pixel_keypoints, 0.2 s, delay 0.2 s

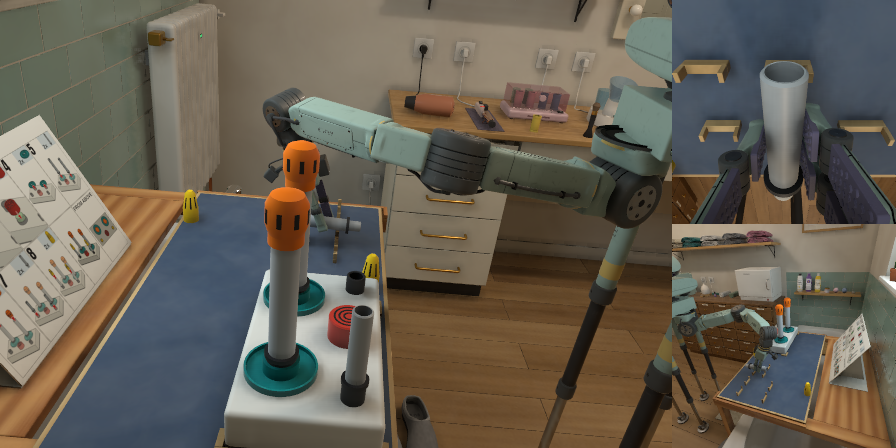R -30 -9 1183, 27 86 43, 5 -45 89, 24. Base. Camera 603, 8 -89 -46

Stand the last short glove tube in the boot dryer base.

R482389451481478459483466455 B500500500
